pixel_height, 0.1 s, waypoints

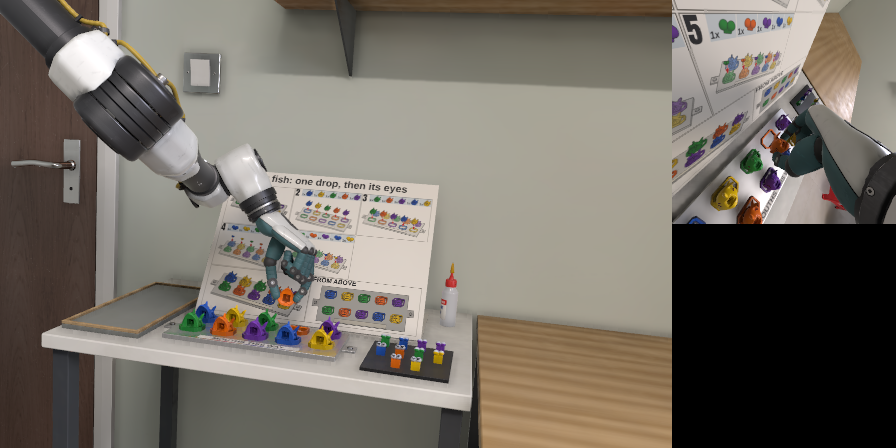R -68 262 1020, -9 98 -15, 100 9 1, 10, tips 15 30 124, 15 66 125, 6 45 63, -10 43 56, -22 42 50. Base. Camera 336, 1 13 99, 100 -6 0

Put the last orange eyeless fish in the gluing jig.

R294304058517528487490t501510497i501489497m500498500r500500500l501499501 B500500500
